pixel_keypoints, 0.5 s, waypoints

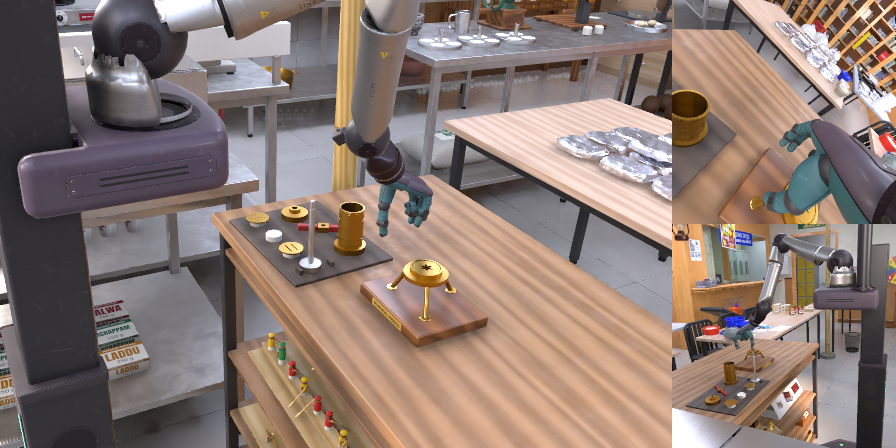R 122 0 1351, -4 89 46, 78 -25 57, 66, tips 15 6 124, 24 87 126, 6 87 125, -10 40 66, -21 39 60. Base. Camera 750, 5 -89 -45

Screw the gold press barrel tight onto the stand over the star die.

R520373591503463582528444591t500500500i500500500m500500500r500500500l500500500 B500500500
